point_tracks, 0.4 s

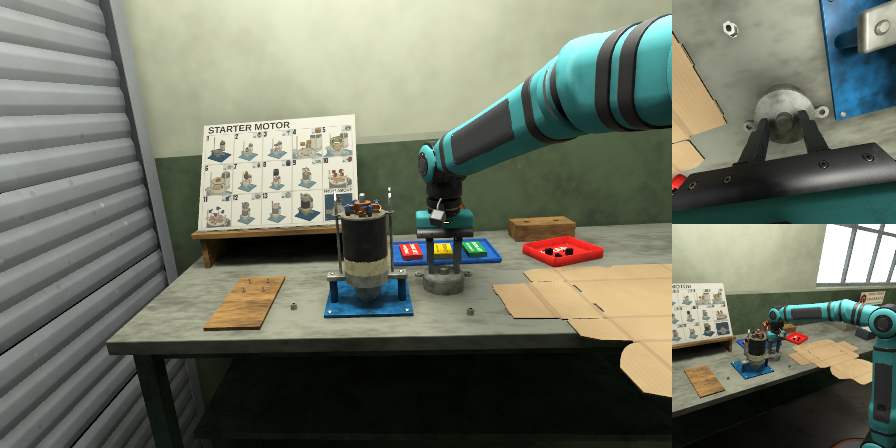R 229 92 850, 8 96 28, -99 3 17, 40. Camera 385, -8 -96 -28
0: (442.7, 211.8, 0.816)
1: (457.5, 266.2, 0.845)
2: (428.2, 266.6, 0.855)

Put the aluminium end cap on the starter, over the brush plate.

0: (442.5, 211.9, 0.817)
1: (447.6, 266.5, 0.848)
2: (437.6, 266.6, 0.851)
